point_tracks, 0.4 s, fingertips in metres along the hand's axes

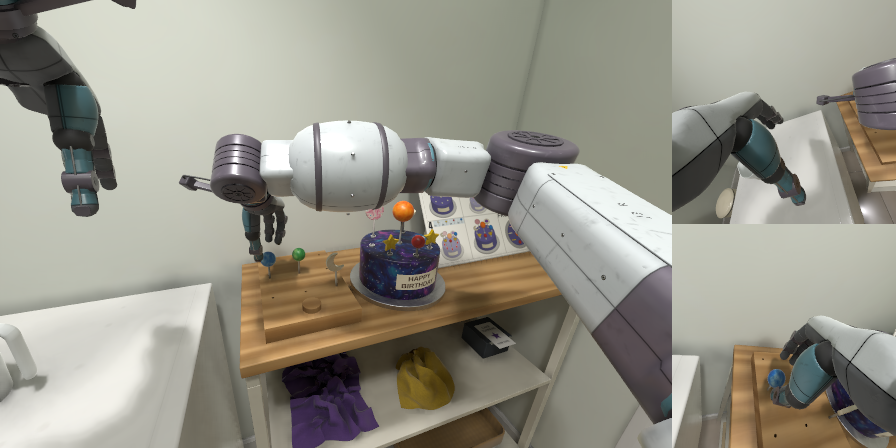R -167 49 624, -9 86 50, 20 -47 86, 56, tips 21 20 153, 30 96 155, 6 96 155. L -305 -45 331, 0 94 35, 57 29 -77, 119, tips 21 14 152, 30 -130 154, 6 -130 154. Camera 397, 0 -94 -35
0: (262.2, 197.4, 0.565)
1: (257.3, 252.7, 0.592)
2: (271.1, 235.4, 0.657)
3 thumb: (0.021, 0.020, 0.153)
4 index: (0.030, 0.096, 0.155)
5 middle: (0.006, 0.096, 0.155)
10: (56.5, 79.5, 0.289)
11: (82.6, 199.4, 0.278)
12: (98.8, 178.4, 0.385)
13 thumb: (0.021, 0.014, 0.152)
14 index: (0.030, -0.130, 0.154)
15 middle: (0.006, -0.130, 0.154)

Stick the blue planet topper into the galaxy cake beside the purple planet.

0: (262.8, 203.8, 0.574)
1: (258.7, 256.9, 0.604)
2: (270.7, 241.2, 0.662)
3 thumb: (0.022, 0.028, 0.152)
4 index: (0.029, 0.092, 0.154)
5 middle: (0.006, 0.094, 0.154)
10: (56.2, 79.8, 0.289)
11: (82.4, 199.5, 0.278)
12: (98.6, 178.5, 0.385)
